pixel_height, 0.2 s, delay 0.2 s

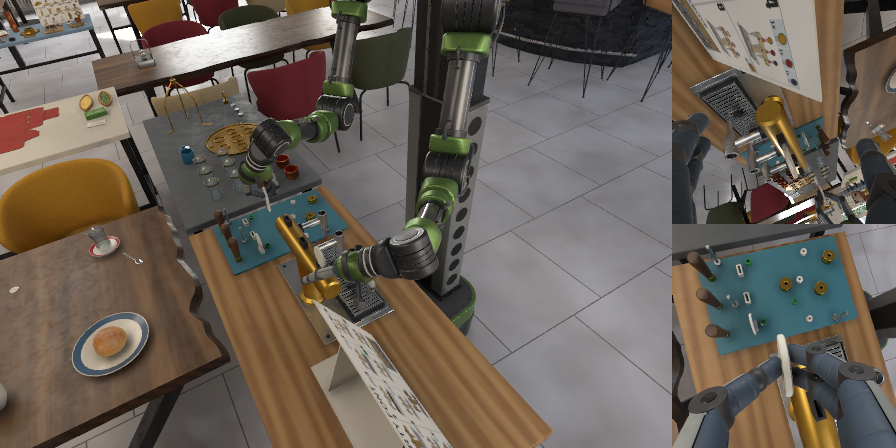R -270 720 982, -1 92 39, 95 -12 30, 0, tips 0 -8 145, 12 9 146, -12 9 146. L -52 710 614, -37 84 40, -93 -35 -11, 126, tips 0 75 146, 12 -74 147, -12 -74 147. Base. Camera 1003, -5 66 75, 100 8 0

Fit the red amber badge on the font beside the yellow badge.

R283204309496495497500t500521489i500481491m500482491 Lt500500499i500500500m500499500 B500500500
